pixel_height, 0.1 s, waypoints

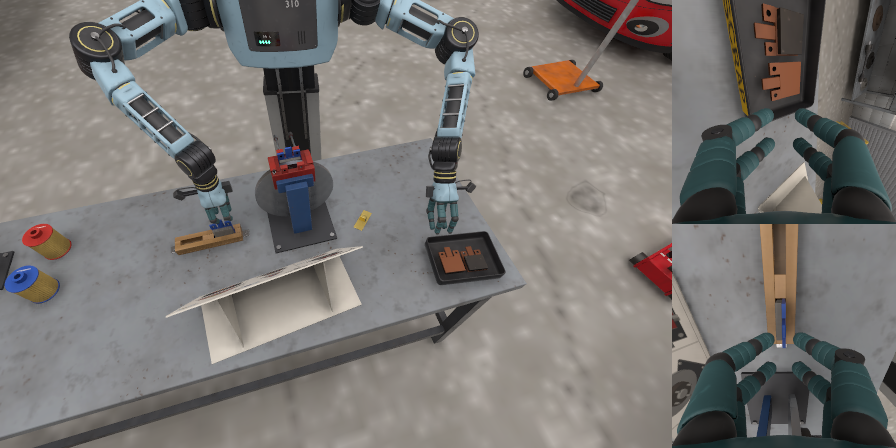R -325 765 545, 0 100 0, -27 0 96, 19, tips 19 -17 131, 19 17 131, -19 17 131, -19 -17 131. L 314 780 513, 4 79 -61, 8 -61 -78, 21, tips 19 19 131, 19 -19 131, -19 -18 131, -19 18 131. Base. Camera 883, 1 83 56, 100 -1 0

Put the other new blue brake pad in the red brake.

R224218090500500500491t500505500i500495500m500496500r500504500 L413217101524525510501t500500500i500499500m500499500r500501500 B500500500
